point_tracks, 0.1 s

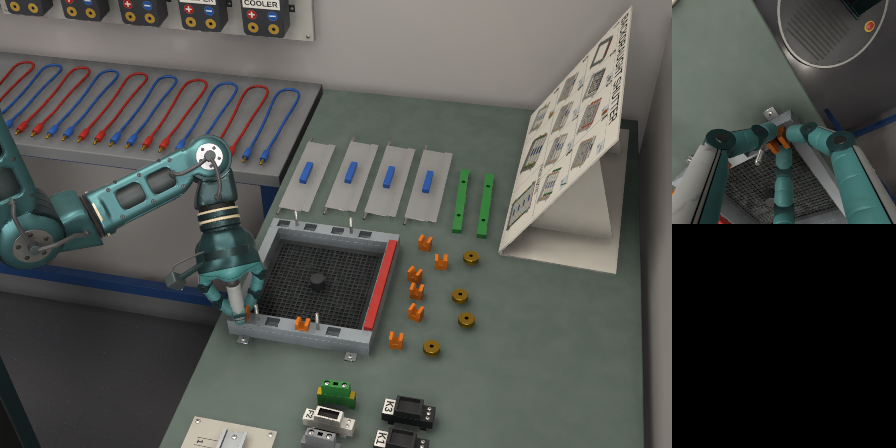R -151 130 1343, 8 78 62, -23 -59 77, 15, tips 0 -17 152, 10 6 150, -16 9 152. Base. Camera 1022, -4 -75 -66
0: (224.7, 248.3, 1.268)
1: (238.5, 315.4, 1.329)
2: (235.2, 300.2, 1.356)
3: (0.000, -0.017, 0.152)
4: (0.010, 0.006, 0.150)
5: (-0.016, 0.009, 0.152)
base: (0.000, 0.000, 0.000)

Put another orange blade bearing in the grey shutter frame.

0: (225.0, 248.8, 1.268)
1: (238.9, 316.5, 1.329)
2: (235.2, 299.9, 1.358)
3: (0.000, -0.018, 0.152)
4: (0.013, 0.007, 0.150)
5: (-0.017, 0.009, 0.152)
